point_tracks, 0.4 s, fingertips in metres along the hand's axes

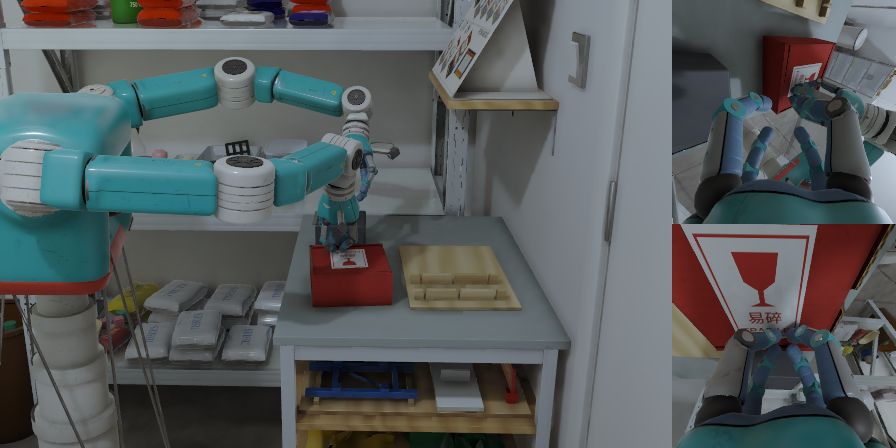R 4 40 1564, -2 79 61, -75 -42 51, 13, tips 0 -13 123, 13 0 123, 0 13 123, -14 0 123. L 35 -70 1650, -6 91 -40, 82 -19 -55, 41, tips 0 27 123, 27 0 123, 0 -27 124, -26 0 123. Base. Camera 608, 0 -95 -31
0: (338.0, 194.4, 1.491)
1: (343.0, 246.2, 1.556)
2: (330.6, 239.1, 1.573)
3 thumb: (0.000, -0.013, 0.123)
4 index: (0.013, 0.000, 0.123)
5 middle: (0.000, 0.013, 0.123)
6 ring: (-0.014, 0.000, 0.123)
10: (354.4, 141.1, 1.699)
11: (363.3, 187.0, 1.634)
12: (339.7, 192.9, 1.667)
13 thumb: (0.000, 0.027, 0.123)
14 index: (0.027, 0.000, 0.123)
15 middle: (0.000, -0.027, 0.124)
16 ring: (-0.026, 0.000, 0.123)
base: (0.000, 0.000, 0.000)

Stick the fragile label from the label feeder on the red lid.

0: (334.3, 178.3, 1.467)
1: (339.6, 231.6, 1.532)
2: (326.8, 224.4, 1.550)
3 thumb: (0.000, -0.014, 0.123)
4 index: (0.014, 0.000, 0.124)
6 ring: (-0.013, 0.000, 0.123)
10: (354.4, 141.0, 1.699)
11: (363.2, 186.9, 1.634)
12: (339.7, 192.9, 1.667)
16 ring: (-0.027, 0.000, 0.123)
